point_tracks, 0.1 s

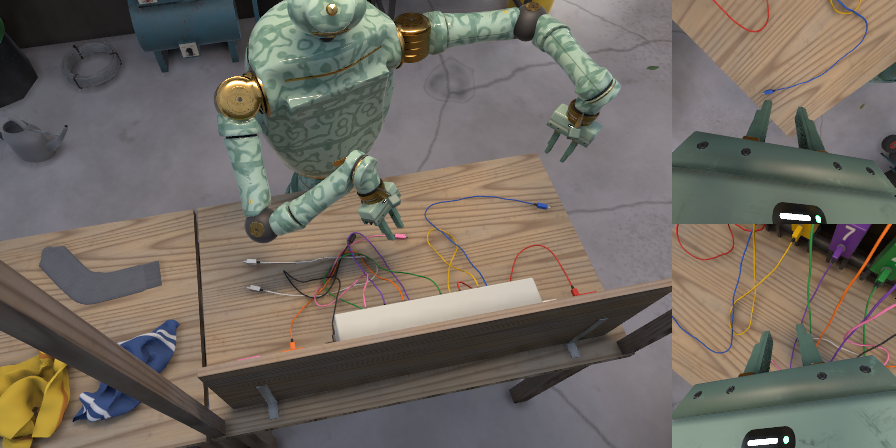R 152 15 1290, 46 70 55, -57 71 -41, 34. L 579 -187 1303, -9 59 80, -74 -58 35, 34. Base. Camera 1320, -1 -49 -87
0: (374.1, 195.3, 1.225)
1: (398.9, 221.6, 1.301)
2: (388.1, 236.3, 1.279)
10: (577.8, 116.8, 1.207)
11: (546.8, 146.3, 1.312)
12: (565.1, 157.1, 1.294)
base: (0.000, 0.000, 0.000)

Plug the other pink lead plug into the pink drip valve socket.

0: (376.4, 193.7, 1.273)
1: (400.8, 214.5, 1.356)
2: (393.9, 230.2, 1.332)
